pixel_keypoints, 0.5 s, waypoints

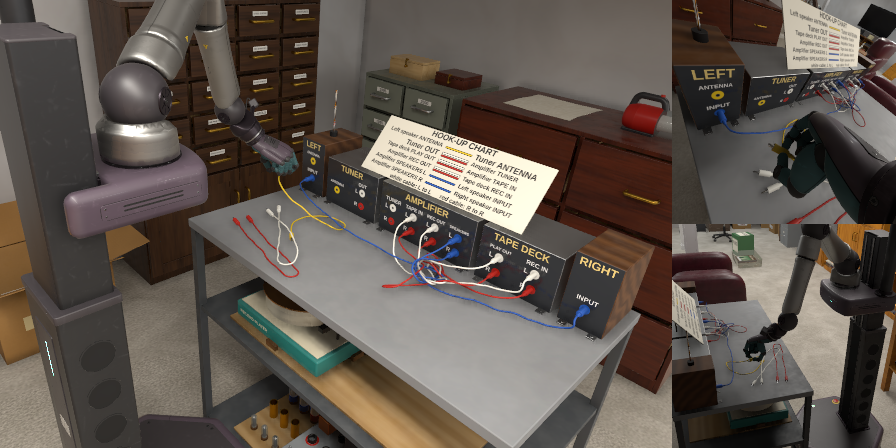R -151 -136 1509, 2 74 68, 99 10 -13, 0, tips 19 35 105, 19 56 108, 6 45 63, -10 43 56, -22 42 51. Base. Camera 697, 6 -89 -46

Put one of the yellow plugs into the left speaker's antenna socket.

R451359563457411558461414552t501516490i503485491m500500501r500500500l500500500 B500500500
